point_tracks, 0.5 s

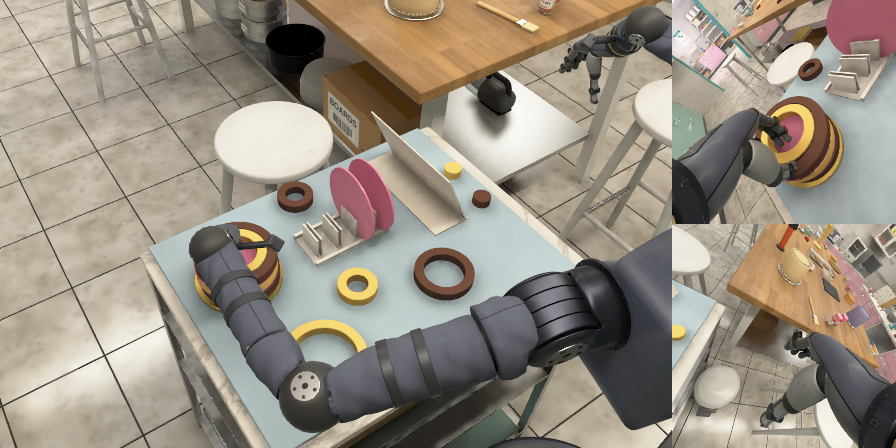R 530 -308 1456, 0 67 74, -31 -70 64, 96, tips 15 -12 123, 21 106 124, 4 106 125, -13 107 122, -28 104 102. L -198 81 1298, 0 63 77, 12 77 -63, 28, tips 15 -25 124, 24 -68 125, 7 -68 125, -10 -40 62, -21 -39 57. Base. Camera 1128, 0 -67 -74
0: (594.2, 33.0, 1.368)
1: (593.3, 97.2, 1.419)
2: (564.2, 67.1, 1.493)
3: (0.015, -0.012, 0.123)
4: (0.021, 0.106, 0.124)
5: (0.004, 0.106, 0.125)
6: (-0.013, 0.107, 0.122)
7: (-0.028, 0.104, 0.102)
10: (225.4, 225.9, 1.205)
11: (233.5, 275.1, 1.283)
12: (233.0, 254.9, 1.314)
13: (0.015, -0.025, 0.124)
14: (0.024, -0.068, 0.125)
15: (0.007, -0.068, 0.125)
16: (-0.010, -0.040, 0.062)
17: (-0.021, -0.039, 0.057)
base: (0.000, 0.000, 0.000)

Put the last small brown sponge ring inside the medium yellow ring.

0: (594.3, 33.0, 1.368)
1: (593.4, 97.2, 1.419)
2: (564.3, 67.0, 1.493)
10: (248.3, 187.1, 1.241)
11: (257.2, 237.4, 1.318)
12: (251.3, 219.7, 1.348)
13: (0.015, -0.024, 0.124)
16: (-0.010, -0.040, 0.066)
17: (-0.021, -0.039, 0.059)
